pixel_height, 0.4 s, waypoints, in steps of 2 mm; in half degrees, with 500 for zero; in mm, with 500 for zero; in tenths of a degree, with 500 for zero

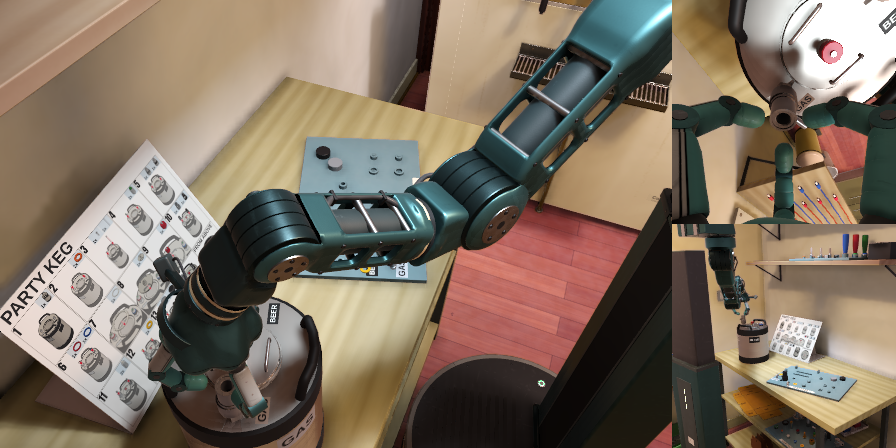R -121 603 314, 1 100 -2, 99 0 16, 39, tips 0 -28 136, 24 14 136, -24 14 136. Base. Camera 1705, 0 73 68, 100 0 0

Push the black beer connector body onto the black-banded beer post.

R235302551500548500501t500501499i500500500m500500500 B500500500
